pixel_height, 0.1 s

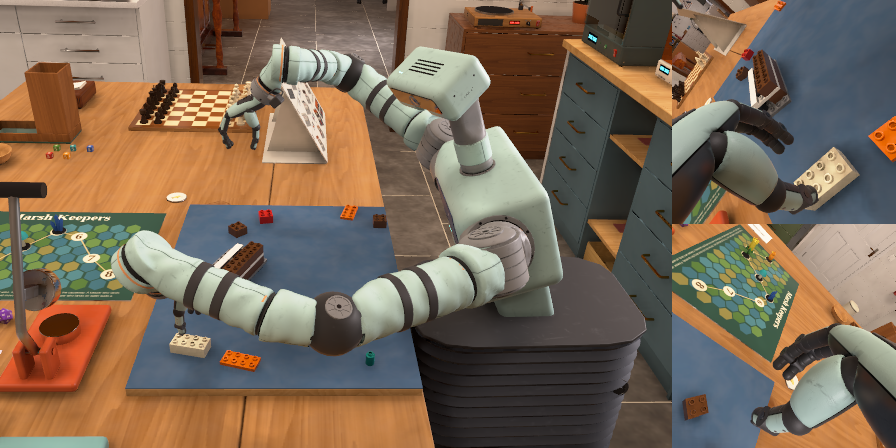R -189 538 1284, 0 100 -1, -99 0 15, 39, tips 13 13 105, 21 65 105, 5 65 105. L -231 688 864, 0 100 0, -18 0 -98, 44, tips 13 -11 105, 20 -68 106, 5 -68 106. Base. Camera 775, 2 50 87, 100 -3 0

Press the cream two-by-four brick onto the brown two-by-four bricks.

R241140240501499501499t500499500i500500500 L188327065500502500500t500500500i500500500m500500500 B500500500
